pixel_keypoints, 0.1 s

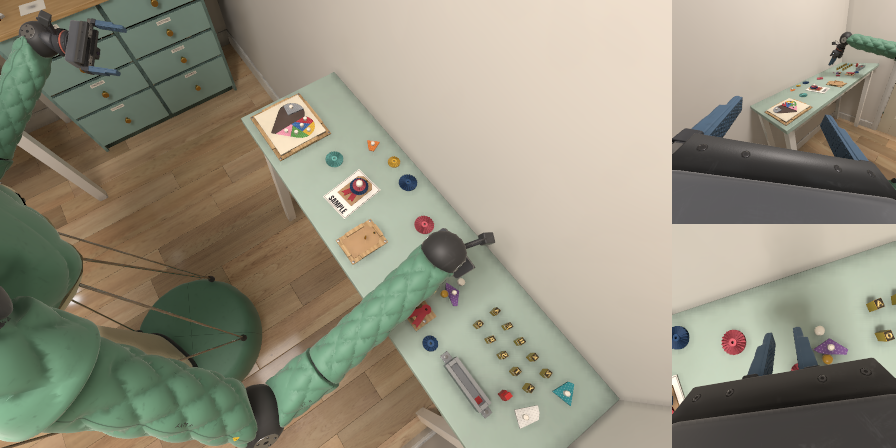R 309 75 868, 44 8 89, 50 80 -32, 27. L -596 -473 923, 99 14 1, -14 99 -1, 110. Base. Camera 936, -1 -38 -92

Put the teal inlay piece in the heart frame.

R629566481631555481640580479 L238231500279275500285206500 B500500500
